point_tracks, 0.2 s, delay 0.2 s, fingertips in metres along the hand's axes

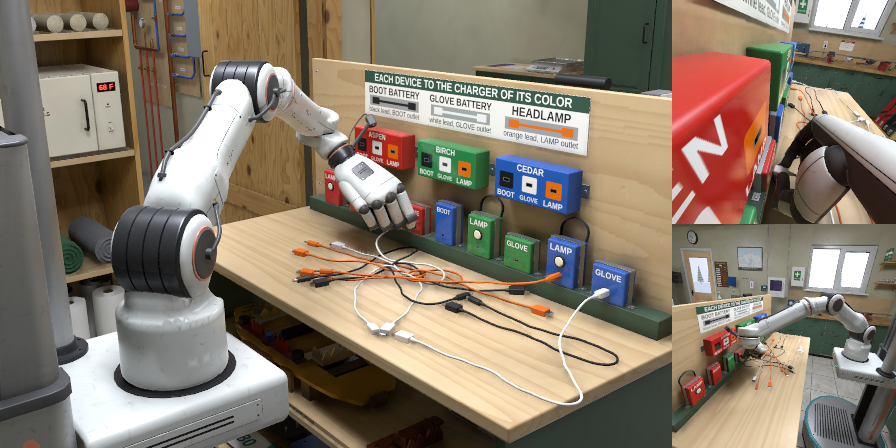R 147 12 1708, 43 78 45, 45 25 -86, 0, tips 24 51 154, 26 80 157, 9 65 89, -15 61 79, -31 59 72. Base. Camera 570, -2 -95 -30
0: (380.4, 183.8, 1.654)
1: (400.2, 227.2, 1.717)
2: (405.1, 229.6, 1.700)
3 thumb: (0.024, 0.051, 0.154)
4 index: (0.026, 0.080, 0.157)
5 middle: (0.009, 0.065, 0.089)
6 ring: (-0.015, 0.061, 0.079)
7 little: (-0.031, 0.059, 0.072)
base: (0.000, 0.000, 0.000)

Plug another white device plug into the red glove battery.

0: (384.4, 183.4, 1.660)
1: (404.1, 226.7, 1.723)
2: (409.0, 229.0, 1.706)
3 thumb: (0.030, 0.081, 0.137)
4 index: (0.033, 0.050, 0.136)
6 ring: (-0.014, 0.062, 0.078)
7 little: (-0.031, 0.060, 0.072)
